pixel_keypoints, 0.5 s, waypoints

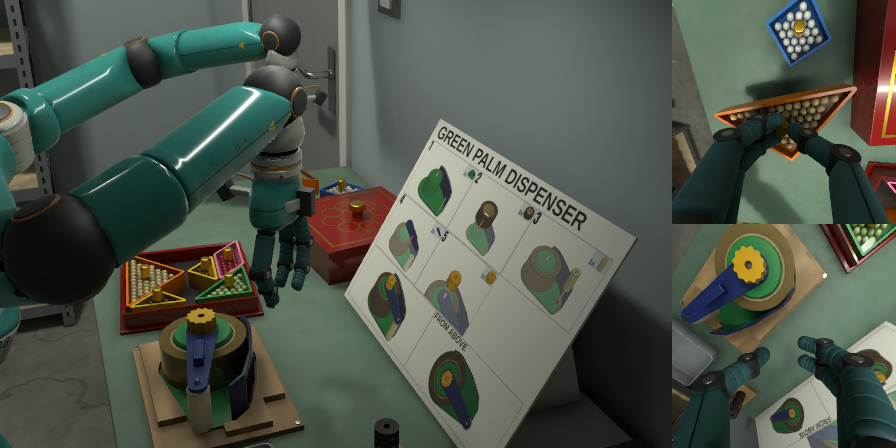R -68 75 958, 0 91 41, 38 -39 84, 30, tips 0 -24 145, 12 23 147, -12 23 147. L -97 -120 1462, -1 87 49, 25 48 -84, 3, tips 0 11 145, 12 -8 147, -12 -9 147. Base. Camera 603, -1 -91 -42

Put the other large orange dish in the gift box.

R441455500434605498454575502t500499500i500500500 L405319415409420419402416414t500494498i500504498m500506497 B500500500
